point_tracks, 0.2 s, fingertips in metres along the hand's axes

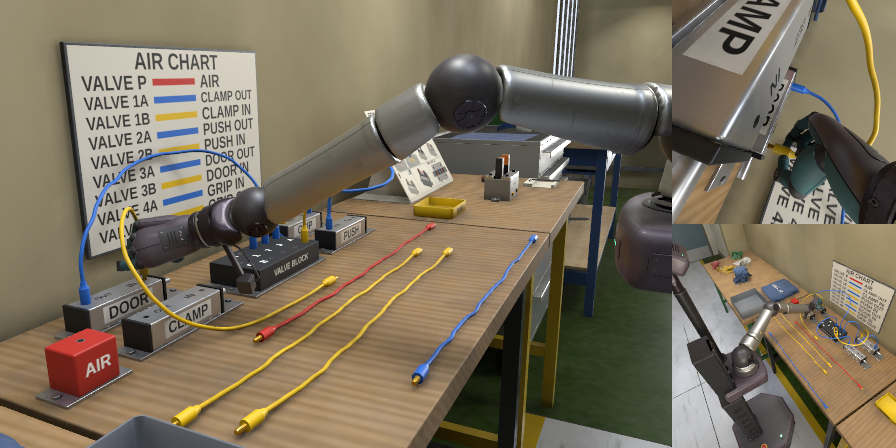R -326 65 990, -60 24 76, -75 16 -64, 1, tips 17 35 105, 18 58 108, 6 45 62, -10 43 56, -22 42 51. Base. Camera 366, -2 -97 -24
0: (166.6, 246.6, 0.899)
1: (144.6, 260.7, 0.997)
2: (132.3, 263.3, 0.984)
3 thumb: (0.017, 0.035, 0.105)
4 index: (0.018, 0.058, 0.108)
5 middle: (0.006, 0.045, 0.062)
6 ring: (-0.010, 0.043, 0.056)
7 little: (-0.022, 0.042, 0.051)
base: (0.000, 0.000, 0.000)

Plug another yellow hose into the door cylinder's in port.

0: (169.4, 252.7, 0.904)
1: (146.9, 266.3, 1.002)
2: (135.5, 268.8, 0.989)
3 thumb: (0.021, 0.060, 0.089)
4 index: (0.024, 0.033, 0.089)
